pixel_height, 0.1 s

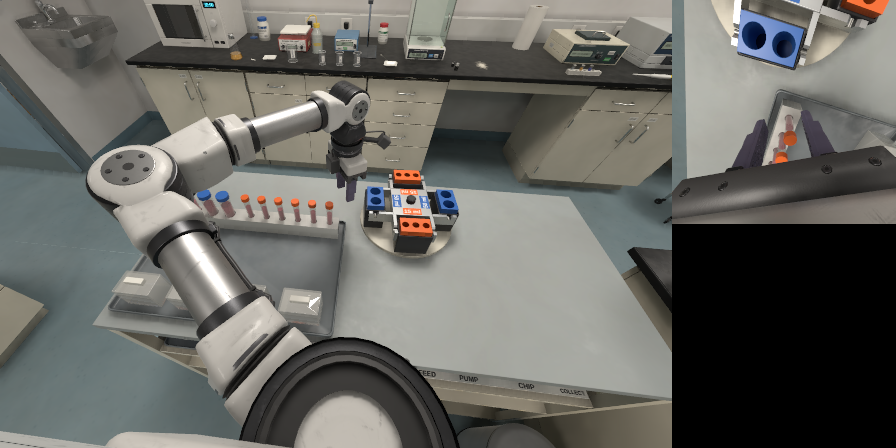R 24 452 492, 0 100 1, 41 1 -91, 44. Base. Head 6 50. Camera 611, 0 77 64, 100 0 0

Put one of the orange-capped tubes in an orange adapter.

R339191157500519500500 B500500500
